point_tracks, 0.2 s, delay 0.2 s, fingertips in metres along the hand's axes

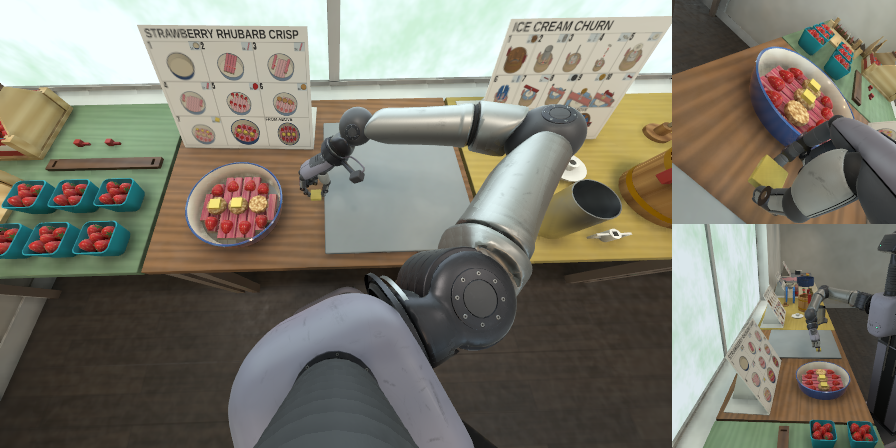R -53 -80 578, 1 55 84, -100 3 -1, 14, tips 13 20 105, 13 56 105, 6 38 53, -8 36 47. Base. Head -26 67. Camera 581, 0 -39 -92
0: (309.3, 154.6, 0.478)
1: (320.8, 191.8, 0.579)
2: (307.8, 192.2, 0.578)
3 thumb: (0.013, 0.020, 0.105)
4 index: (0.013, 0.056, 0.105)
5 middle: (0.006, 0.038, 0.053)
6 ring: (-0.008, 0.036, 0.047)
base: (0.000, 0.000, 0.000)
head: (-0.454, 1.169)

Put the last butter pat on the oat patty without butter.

0: (257.2, 153.4, 0.480)
1: (274.8, 190.7, 0.581)
2: (266.9, 190.9, 0.581)
3 thumb: (0.014, 0.031, 0.102)
4 index: (0.014, 0.044, 0.102)
head: (-0.454, 1.167)
